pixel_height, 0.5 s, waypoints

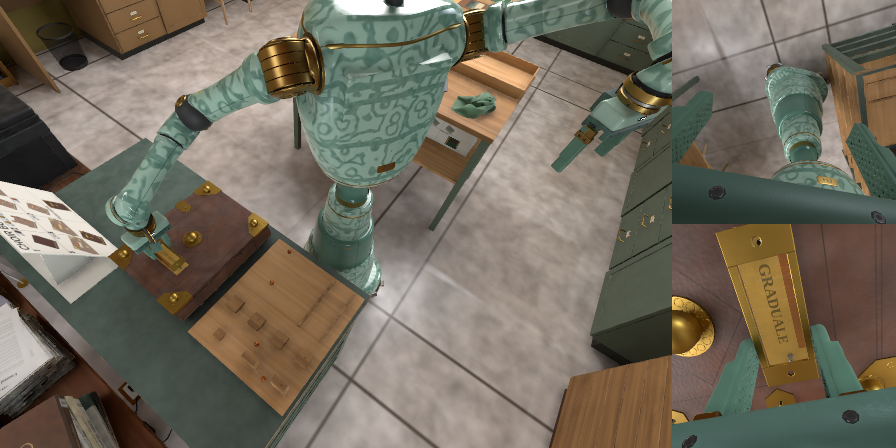R -445 892 461, 0 100 0, -59 0 -81, 43. L 502 409 443, 0 100 -1, -91 0 -42, 110. Base. Camera 1008, 7 84 54, 100 -8 0

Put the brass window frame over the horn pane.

R161250104500500500490 L582155598500500500500 B500500500
